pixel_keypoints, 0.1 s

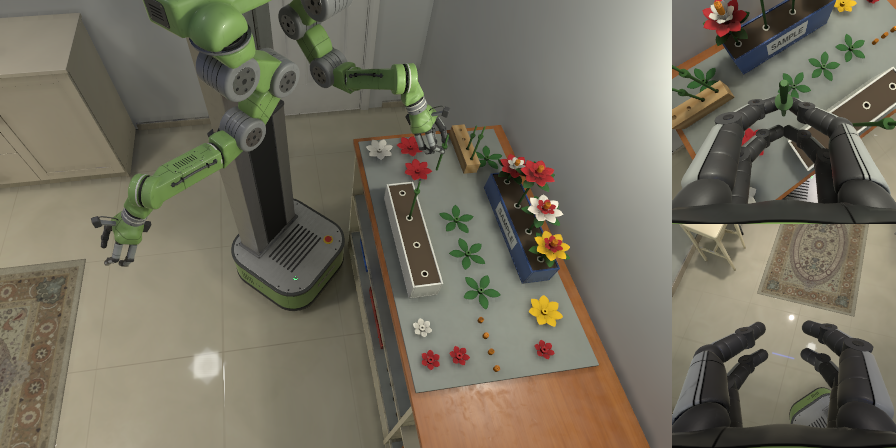R -603 79 1238, -58 63 52, -41 -78 48, 40, tips 18 -28 146, 18 28 147, -18 28 147, -18 -28 147. L 309 -230 1392, 50 67 56, -46 75 -48, 5, tips 18 10 147, 18 -11 147, -18 -6 145, -18 6 145. Base. Camera 1314, 2 -53 -85

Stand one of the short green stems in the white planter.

R294500500280557498276527502i500500500m500500500r500500500 L568355511584402513586397510t500490495i500516493m500511495r500489495 B500500500
